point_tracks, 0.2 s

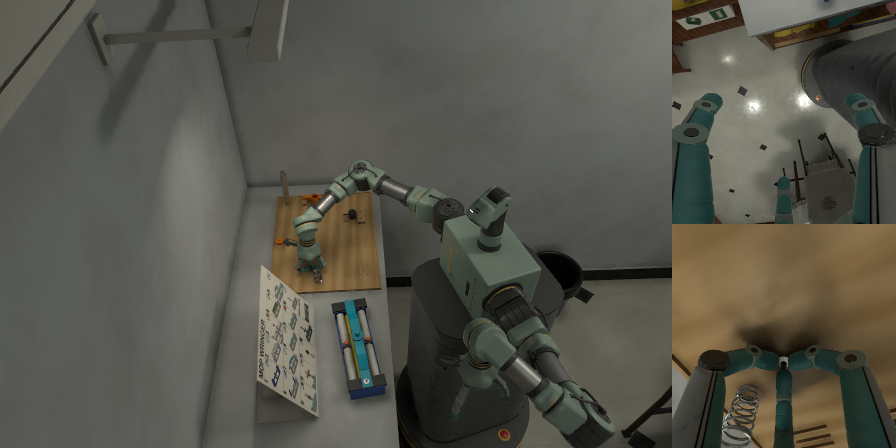R -97 171 2116, 5 71 71, 78 -47 41, 12, tips 0 -15 132, 12 7 132, -12 7 132. L 345 422 1381, 6 70 71, -30 -66 68, 142, tips 0 82 147, 71 -41 147, -71 -41 147. Base. Camera 1624, -6 -70 -71
0: (307.2, 246.3, 2.031)
1: (306.7, 269.2, 2.109)
2: (313.3, 265.1, 2.122)
3: (0.000, -0.015, 0.132)
4: (0.012, 0.007, 0.132)
5: (-0.012, 0.007, 0.132)
10: (477.3, 365.2, 1.296)
11: (456.7, 363.0, 1.437)
12: (487.2, 418.9, 1.326)
13: (0.000, 0.082, 0.147)
14: (0.071, -0.041, 0.147)
15: (-0.071, -0.041, 0.147)
base: (0.000, 0.000, 0.000)

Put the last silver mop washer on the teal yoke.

0: (307.0, 243.8, 2.022)
1: (307.8, 266.2, 2.102)
2: (311.9, 263.6, 2.110)
3: (0.000, -0.011, 0.131)
4: (0.007, 0.005, 0.129)
5: (-0.008, 0.005, 0.129)
10: (477.5, 365.2, 1.296)
11: (456.9, 362.9, 1.436)
12: (487.3, 418.9, 1.326)
